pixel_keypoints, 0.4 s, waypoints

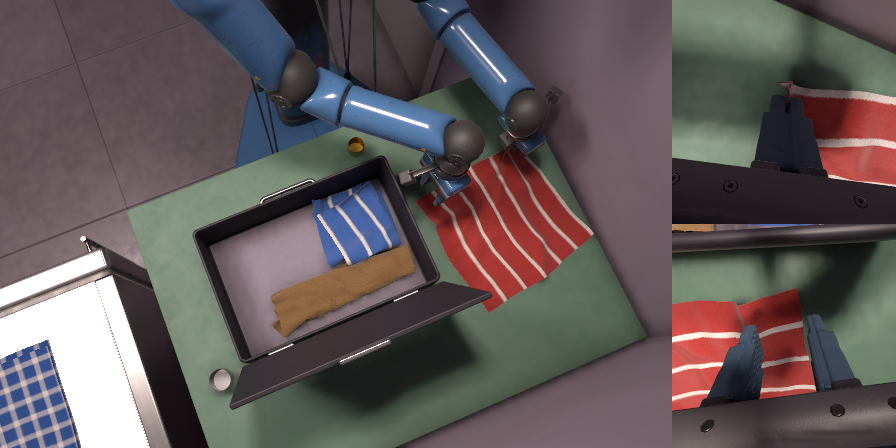R 202 -70 1293, -8 32 95, -51 -83 24, 40. L 396 -177 1373, 19 14 97, 54 81 -23, 2. Base. Camera 1339, 0 -22 -97

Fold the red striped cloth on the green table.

R608422533602472531586438530 L684355500681382501676375500 B500500500
